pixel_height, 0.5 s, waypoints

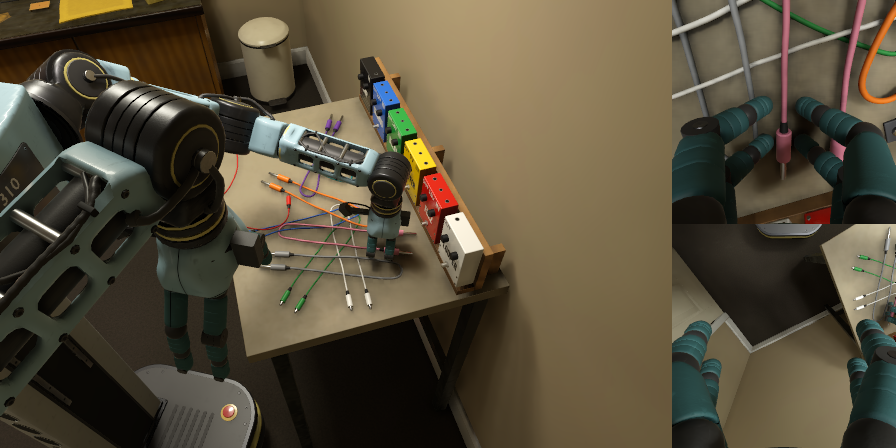R -129 443 253, 0 100 0, 23 0 97, 112, tips 19 -66 131, 19 66 131, -19 66 131, -19 -66 131. L 61 872 628, -4 100 0, 17 0 99, 17, tips 18 17 131, 19 -17 131, -19 -17 131, -19 17 131. Base. Camera 888, -3 78 62, 100 4 0

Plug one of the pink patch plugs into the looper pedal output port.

R225304445500500500500 L380247016500500500483t500490500i500510500m500502500r500498500 B500500500
